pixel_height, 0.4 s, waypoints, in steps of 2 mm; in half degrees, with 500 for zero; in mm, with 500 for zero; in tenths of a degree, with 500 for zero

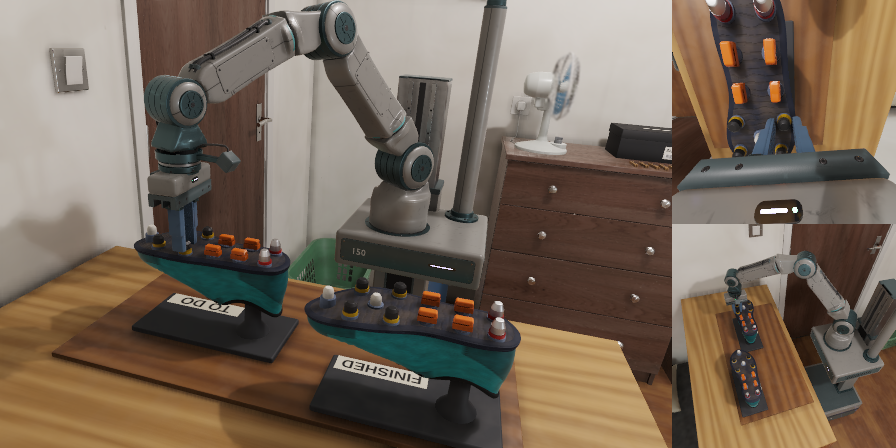R -230 321 728, 0 100 1, -23 1 -97, 24. Base. Camera 1334, 2 36 93, 100 -6 0

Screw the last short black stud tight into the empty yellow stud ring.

R184239506500423499476 B500500500
